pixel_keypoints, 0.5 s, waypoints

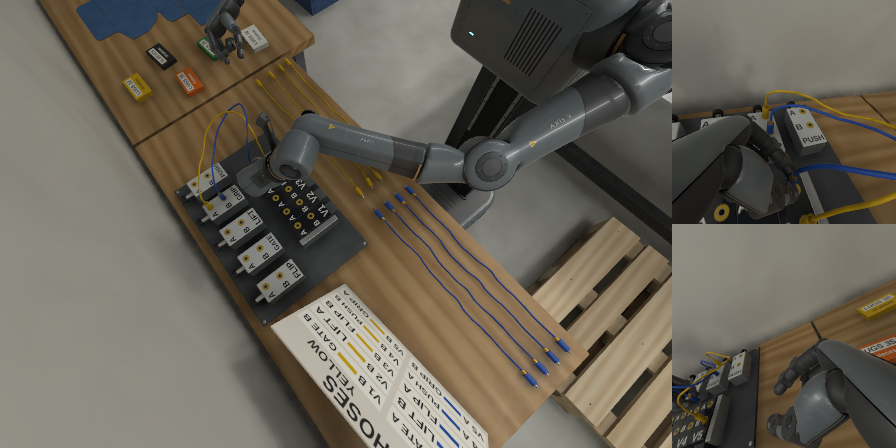R -273 -443 813, 40 90 17, -91 38 15, 11, tips 16 27 124, 25 65 125, 6 44 75, -13 40 67. L -203 -135 759, -19 -33 92, 77 -64 -7, 0, tips 16 -35 123, 24 -56 125, 6 -45 63, -14 -43 56. Base. Camera 754, -5 -34 -94

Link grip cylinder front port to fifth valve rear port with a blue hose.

R375181501401246501393252500t499500500i500500499m500500500r500500500 L413430527419412523413420523t505479492i498521490m500500500r500500500 B500500500
